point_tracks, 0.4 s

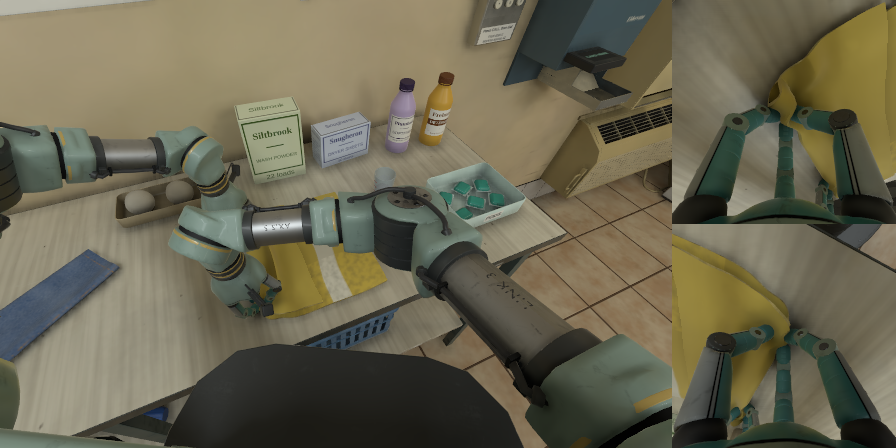R -161 159 614, 9 61 79, -96 26 -9, 14, tips 0 -22 146, 7 4 148, -13 7 148. L -230 16 735, 9 61 79, 92 -36 17, 9, tips 0 14 143, 8 -6 145, -13 -5 145. Base. Head 5 50. Camera 1451, 0 -64 -77
0: (234.3, 273.2, 0.519)
1: (263.6, 299.1, 0.615)
2: (247.1, 303.8, 0.613)
3: (0.000, -0.022, 0.146)
4: (0.007, 0.004, 0.148)
5: (-0.013, 0.007, 0.148)
10: (220.5, 196.0, 0.640)
11: (245.6, 227.4, 0.737)
12: (234.1, 231.7, 0.732)
13: (0.000, 0.014, 0.143)
14: (0.008, -0.006, 0.145)
15: (-0.013, -0.005, 0.145)
base: (0.000, 0.000, 0.000)
head: (0.086, 0.873)

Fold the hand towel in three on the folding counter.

0: (235.2, 273.8, 0.522)
1: (266.7, 298.9, 0.618)
2: (245.6, 305.0, 0.614)
3: (0.000, 0.007, 0.130)
4: (-0.029, -0.017, 0.114)
5: (0.023, -0.013, 0.117)
10: (220.6, 196.5, 0.642)
11: (248.5, 226.6, 0.741)
12: (231.1, 233.1, 0.733)
13: (0.000, -0.008, 0.130)
14: (-0.023, 0.014, 0.116)
15: (0.022, 0.013, 0.116)
